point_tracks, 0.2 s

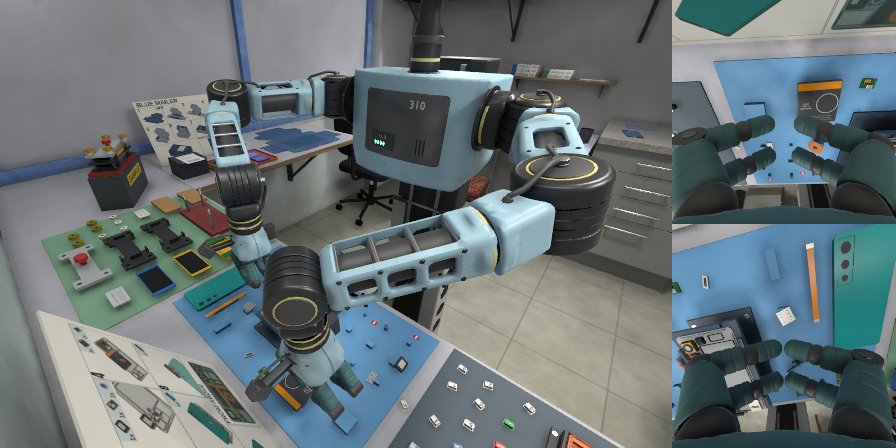R -167 120 643, 0 85 53, -59 -42 69, 1, tips 19 -9 108, 19 8 107, -19 8 108, -19 -8 108. L -24 243 462, 9 80 60, -70 -37 60, 16, tips 19 16 109, 19 -16 109, -19 -15 109, -19 15 109. Base. Camera 506, 0 -86 -52
0: (246.8, 232.3, 0.580)
1: (257.8, 282.8, 0.635)
2: (253.5, 277.3, 0.650)
3: (0.019, -0.009, 0.108)
4: (0.019, 0.008, 0.107)
5: (-0.019, 0.008, 0.108)
6: (-0.019, -0.008, 0.108)
10: (307.5, 338.7, 0.390)
11: (311.5, 376.1, 0.472)
12: (327.4, 392.3, 0.451)
13: (0.019, 0.016, 0.109)
14: (0.019, -0.016, 0.109)
15: (-0.019, -0.015, 0.109)
16: (-0.019, 0.015, 0.109)
base: (0.000, 0.000, 0.000)

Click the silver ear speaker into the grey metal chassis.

0: (237.3, 265.2, 0.525)
1: (245.4, 320.1, 0.575)
2: (241.9, 311.4, 0.593)
3: (0.019, -0.010, 0.109)
4: (0.019, 0.011, 0.109)
5: (-0.019, 0.010, 0.109)
6: (-0.019, -0.010, 0.109)
10: (311.9, 353.5, 0.380)
11: (315.7, 389.6, 0.462)
12: (332.0, 406.9, 0.441)
14: (0.019, -0.016, 0.108)
15: (-0.019, -0.016, 0.109)
16: (-0.019, 0.016, 0.109)
